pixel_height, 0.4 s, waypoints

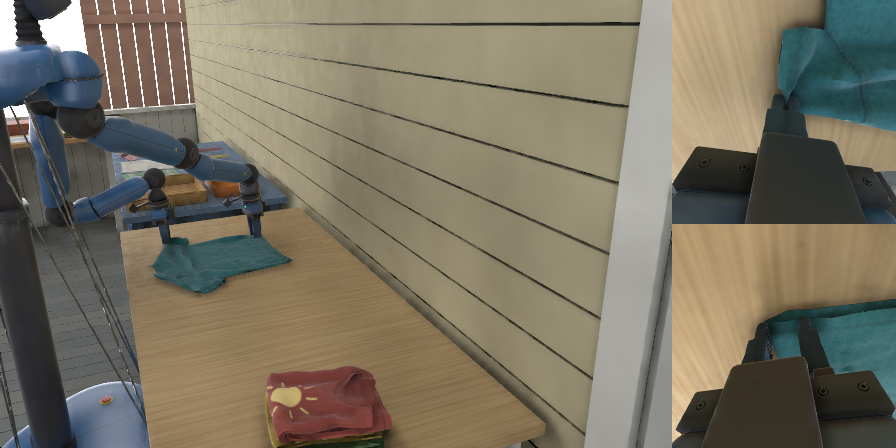R -314 738 2057, 5 100 2, 47 -1 -89, 32. L -619 727 1980, 7 100 1, 10 0 -99, 4. Base. Camera 753, -1 33 95, 100 3 0

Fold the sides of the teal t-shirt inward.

R255233012500500500493 L166239026500500500498 B500500500
